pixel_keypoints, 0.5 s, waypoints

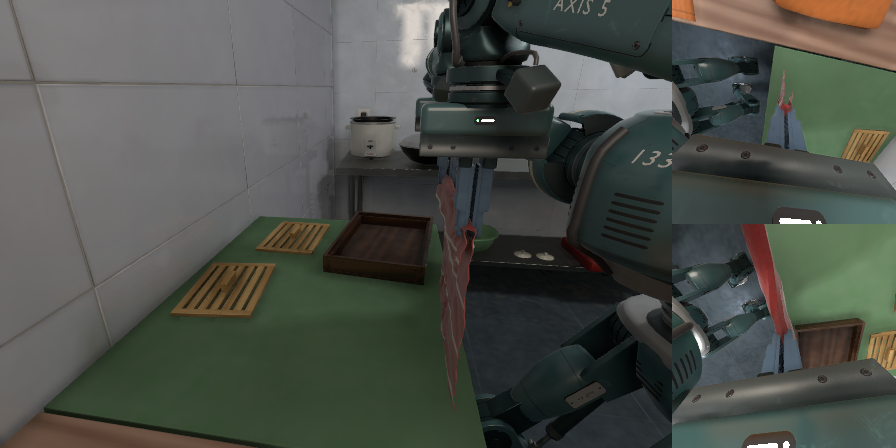R 181 -78 585, 2 94 35, -98 -5 19, 3. L 139 0 378, 1 94 35, -98 -6 20, 2. Base. Camera 398, -2 -94 -35

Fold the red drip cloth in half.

R616311500618428499600427501 L645320500621497499639499501 B500500500
